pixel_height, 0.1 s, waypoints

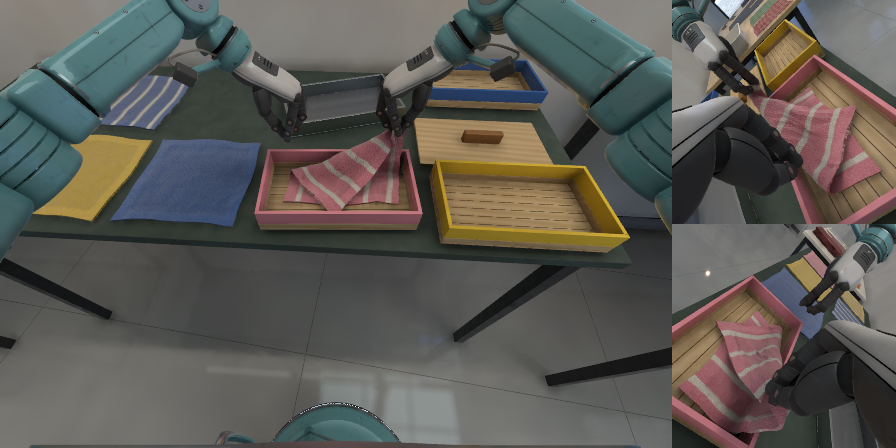R 116 331 450, 0 100 0, -100 0 4, 0, tips 13 42 124, 21 46 124, 2 54 126. L -94 335 443, 0 100 0, -100 0 -3, 0, tips 13 -44 122, 23 -50 126, 2 -51 125. Base. Head 0 55. Camera 469, 0 82 57, 100 0 0

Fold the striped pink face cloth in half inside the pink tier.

R396120141500500500500t506528486i498484492m502488494 L286121138500500500500t501499500i499500500m501500500 B500500500 E498500
